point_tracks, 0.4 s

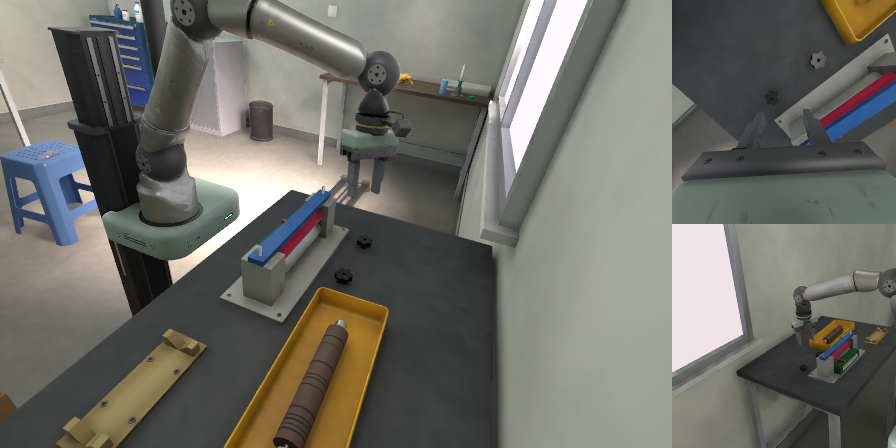R 60 -73 717, -8 90 43, -82 19 -55, 54. Camera 1270, 10 -84 -53
0: (370.5, 130.6, 0.665)
1: (376.3, 186.1, 0.737)
2: (349.4, 190.8, 0.697)

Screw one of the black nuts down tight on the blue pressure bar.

0: (377.1, 160.2, 0.695)
1: (379.0, 206.4, 0.781)
2: (357.0, 215.6, 0.736)
